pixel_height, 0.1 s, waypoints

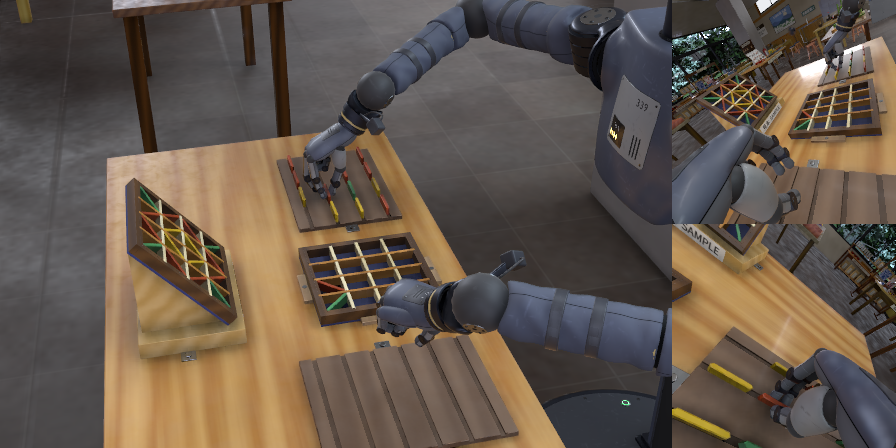R -49 905 1598, 0 100 0, -99 0 -15, 2, tips 15 37 125, 24 54 126, 7 54 126, -10 40 66, -21 39 59. L 79 836 1057, -6 94 33, 72 27 -64, 24, tips 15 -27 124, 24 -66 125, 6 -66 126, -10 -40 66, -21 -39 60. Base. Camera 929, -2 53 85, 100 3 0

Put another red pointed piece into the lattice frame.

R325188026501499500498t502519493i498493496m499490495r500500495l501501496 L409330092500501500499t500499500i500500500m500500500r500500500l500500500 B500500500
